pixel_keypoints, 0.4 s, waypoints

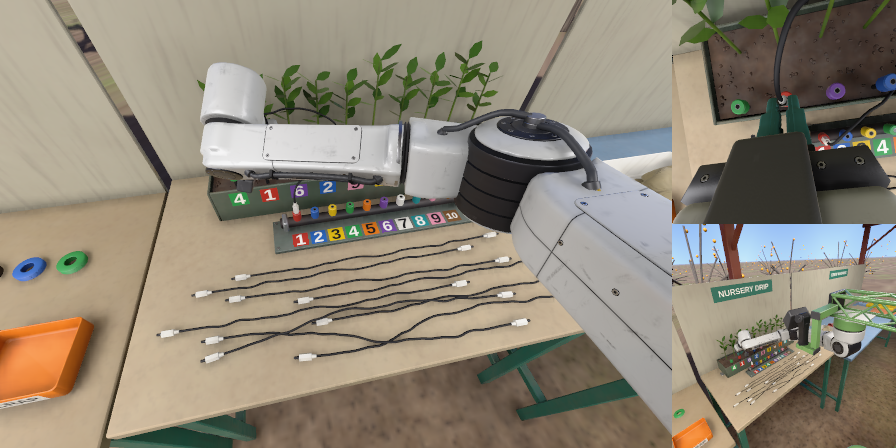R -159 -138 595, -11 11 99, 98 -16 13, 11. Base. Head -12 50. Camera 536, 0 -64 -77

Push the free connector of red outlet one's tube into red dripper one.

R415368513420402512430400509 B500500500
